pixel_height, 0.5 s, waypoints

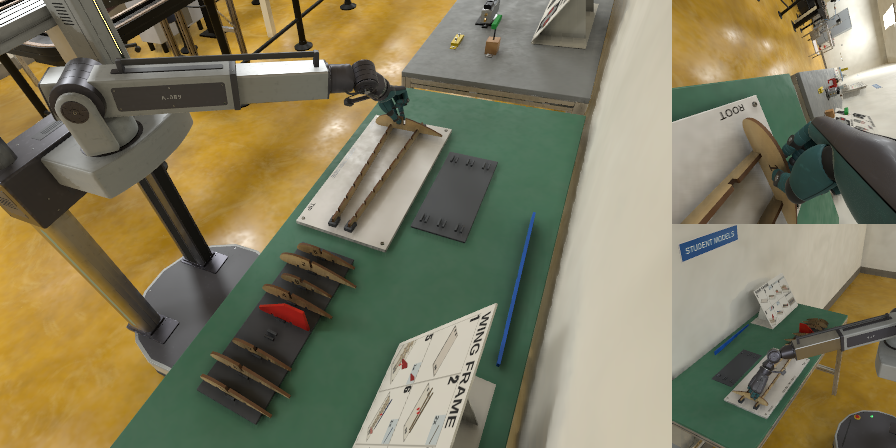R 108 750 1102, 40 90 -17, 28 6 96, 1, tips 15 40 121, 24 59 122, 5 54 122, -8 29 64, -17 31 57. Base. Camera 794, -9 74 67, 99 12 0

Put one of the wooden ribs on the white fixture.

R398119040500500500501t500499500i500501500m499501500r500500499l500500501 B500500500
